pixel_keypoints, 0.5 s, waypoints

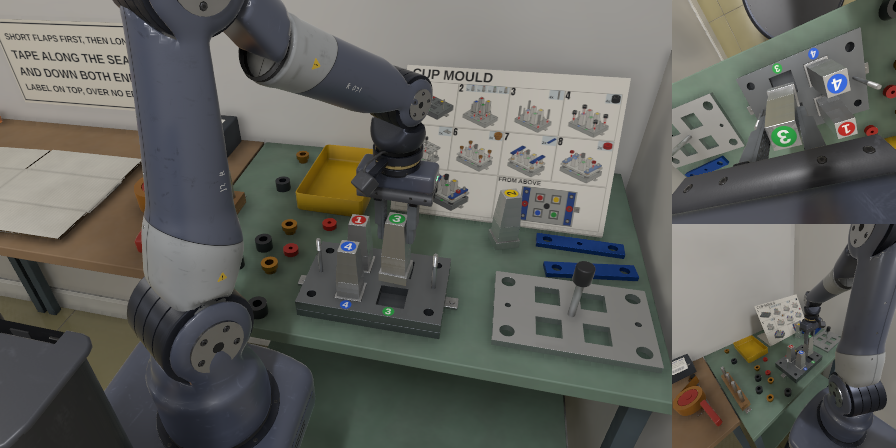R 94 12 829, 6 79 60, -94 -16 30, 34. Base. Camera 681, -5 -79 -61

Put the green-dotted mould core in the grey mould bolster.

R555438509561536514548533501 B500500500
